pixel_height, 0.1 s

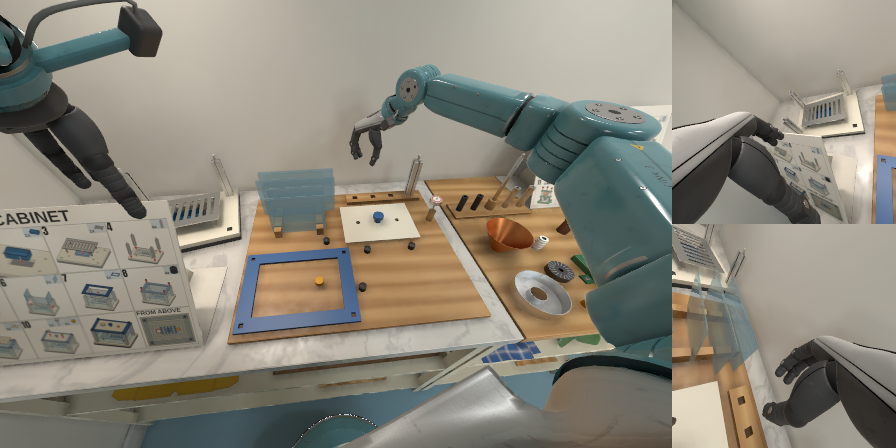R 82 322 577, 0 100 1, -67 -1 74, 38, tips 15 20 125, 24 73 126, 6 73 125. L -270 163 215, 0 100 0, 84 0 -55, 96, tips 15 12 123, 21 -106 124, 4 -106 125. Base. Head -22 46. Camera 507, 0 72 70, 100 0 0

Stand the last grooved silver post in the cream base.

R364156184500500500499t500500499m500500500 L108190343500500500500t500500500i500500500 B489483464
